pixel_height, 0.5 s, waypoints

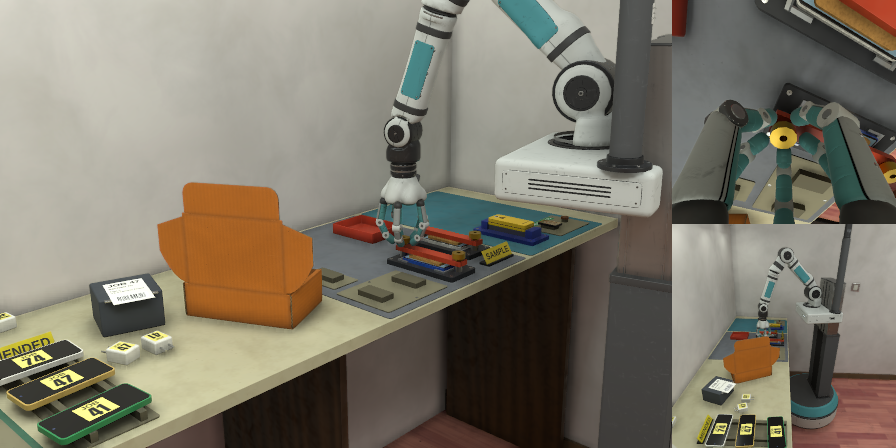R 143 543 1707, 0 100 0, 25 0 -97, 35, tips 0 -26 146, 24 -8 147, 15 21 147, -15 20 147, -24 -8 146. Base. Camera 600, -1 28 96, 100 3 0

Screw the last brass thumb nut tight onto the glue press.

R403237056500439500476t500505501i494502500m496494500r505494500l507503500 B500500500
